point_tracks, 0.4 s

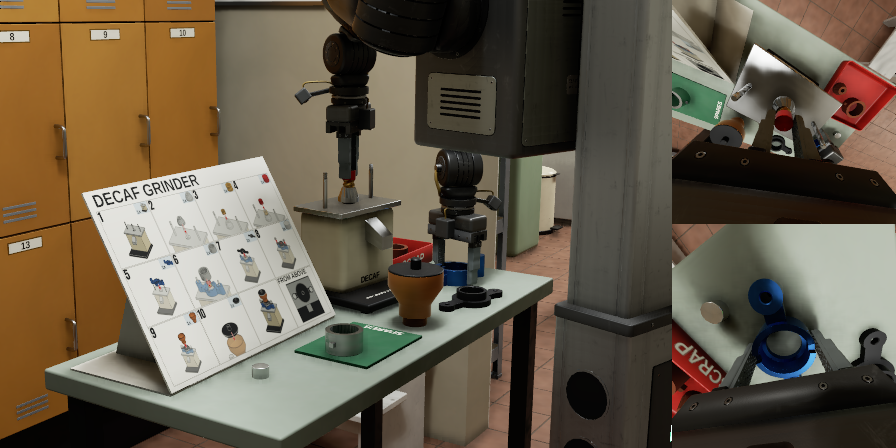R 231 96 1902, -1 98 21, 66 16 -73, 74. L 22 -96 1776, -1 98 21, 36 -20 91, 24. Base. Camera 510, 0 -98 -21
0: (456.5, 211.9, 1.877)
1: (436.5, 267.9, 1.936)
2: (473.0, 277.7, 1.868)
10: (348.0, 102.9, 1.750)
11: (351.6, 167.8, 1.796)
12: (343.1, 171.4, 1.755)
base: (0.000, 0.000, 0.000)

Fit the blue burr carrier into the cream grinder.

0: (456.7, 211.4, 1.876)
1: (437.7, 267.7, 1.933)
2: (471.9, 276.9, 1.869)
10: (348.5, 102.9, 1.749)
11: (352.2, 168.4, 1.790)
12: (343.5, 171.0, 1.760)
